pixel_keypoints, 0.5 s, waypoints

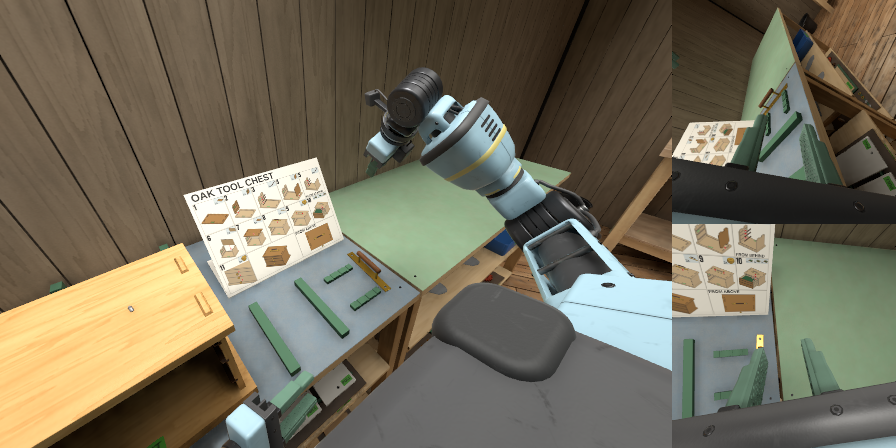R 99 -139 630, -15 33 93, 67 -66 34, 37. L -48 272 428, 58 -25 77, 8 96 25, 36. Base. Head -39 35. Camera 593, 0 -82 -57

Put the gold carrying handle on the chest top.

R555480680532525631548513633 L407850500 B500500500
